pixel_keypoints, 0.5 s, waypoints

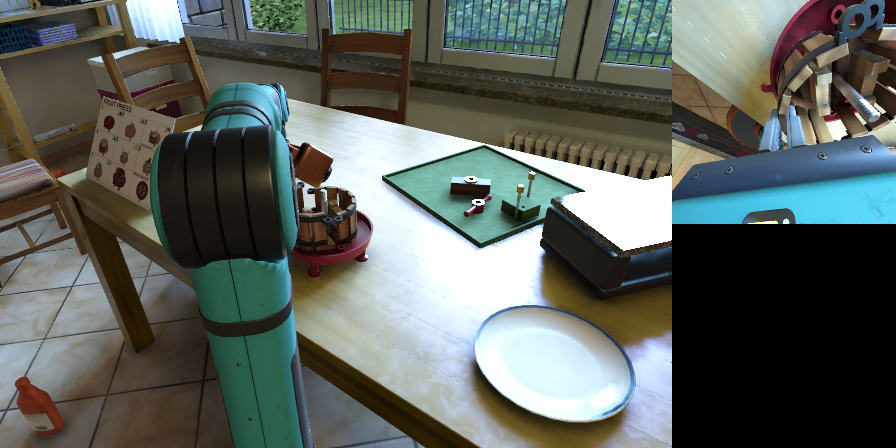R -109 -27 1009, 14 92 36, 91 -26 31, 8. Camera 1431, -6 -84 -54

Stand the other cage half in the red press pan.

R441407509447489510456486507
